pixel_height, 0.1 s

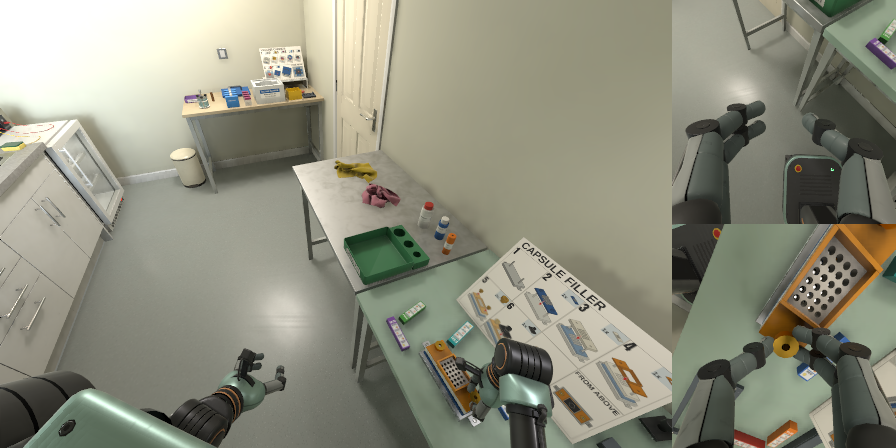R 341 745 183, 0 100 0, 50 0 87, 16, tips 0 -17 145, 12 17 146, -12 16 145. L -160 662 227, 22 73 65, 95 0 -32, 38, tips 0 28 145, 12 -28 147, -12 -27 146. Base. Camera 823, 0 67 74, 100 0 0

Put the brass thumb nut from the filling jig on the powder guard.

R473397077500559500485t500517493i500486494m500488495 L267366161500500500501t500500500i500499499m500500500 B500500500
